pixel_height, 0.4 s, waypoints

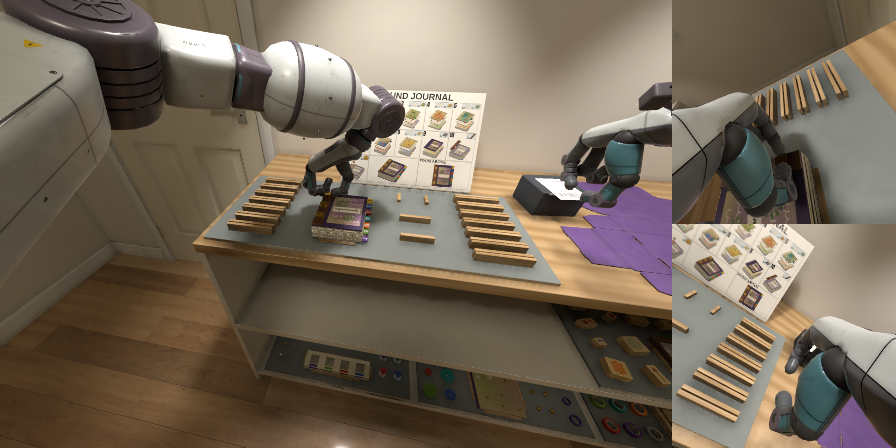R 449 239 399, 0 100 0, 19 0 98, 16, tips 24 33 133, 26 84 136, 9 54 93. L -24 356 585, 0 100 0, 100 0 6, 5, tips 24 -38 132, 27 -73 134, 9 -54 90. Base. Camera 411, 0 61 79, 100 0 0

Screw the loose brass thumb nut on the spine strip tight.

R577194172500500500501t500499500i500500500m500500500 L326196055500523500495t501488496i502512495m500500494 B500500500
